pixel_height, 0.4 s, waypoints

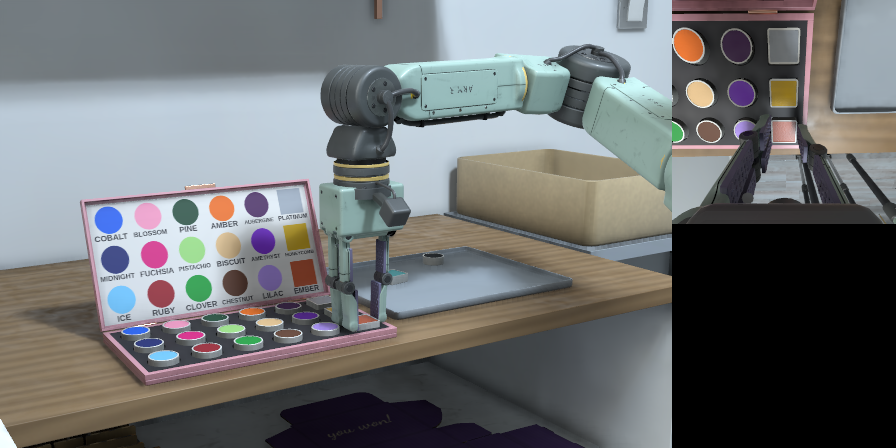R 27 313 1035, 0 100 0, 88 0 48, 31. Base. Camera 345, 0 20 98, 100 1 0

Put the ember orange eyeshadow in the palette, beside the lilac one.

R361307032500500500515 B500500500
